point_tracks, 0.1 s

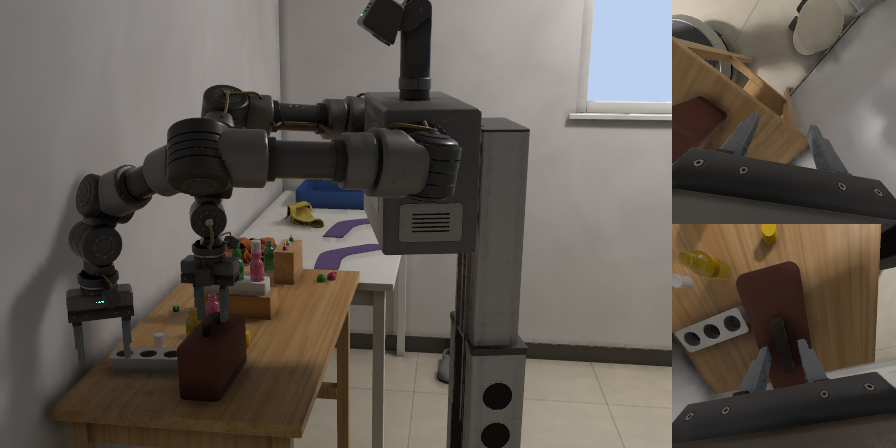R -255 187 1603, 0 97 26, 98 4 -17, 38. L -417 233 1399, 0 97 26, -95 8 -30, 68. Camera 733, 0 -97 -26
0: (208.8, 258.1, 1.573)
1: (197.9, 312.7, 1.608)
2: (224.9, 314.5, 1.598)
10: (98.3, 289.2, 1.368)
11: (78.1, 355.4, 1.386)
12: (128.6, 348.9, 1.412)

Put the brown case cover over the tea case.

0: (213.7, 242.4, 1.573)
1: (202.7, 297.4, 1.609)
2: (229.7, 299.1, 1.599)
10: (98.6, 289.1, 1.369)
11: (78.3, 355.3, 1.386)
12: (128.8, 348.9, 1.412)
